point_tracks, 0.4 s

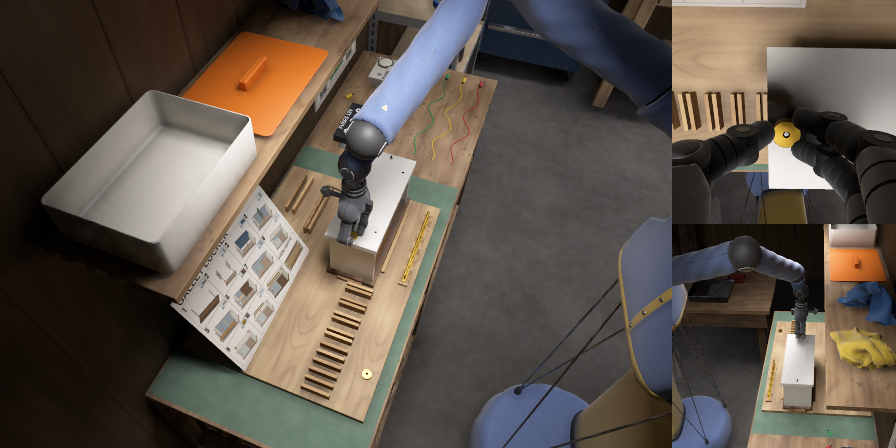R 44 26 1366, 1 61 79, 42 -72 55, 15, tips 0 -20 176, 15 17 177, -15 18 178. Base. Camera 1332, -1 -61 -79
0: (352.4, 204.0, 1.271)
1: (348.7, 237.4, 1.357)
2: (354.0, 227.9, 1.376)
3: (0.000, -0.020, 0.176)
4: (0.015, 0.017, 0.177)
5: (-0.015, 0.018, 0.178)
base: (0.000, 0.000, 0.000)

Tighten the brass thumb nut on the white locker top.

0: (352.1, 203.5, 1.272)
1: (347.5, 233.1, 1.365)
2: (354.7, 231.4, 1.368)
3: (0.000, -0.005, 0.169)
4: (0.015, 0.006, 0.173)
5: (-0.015, 0.004, 0.173)
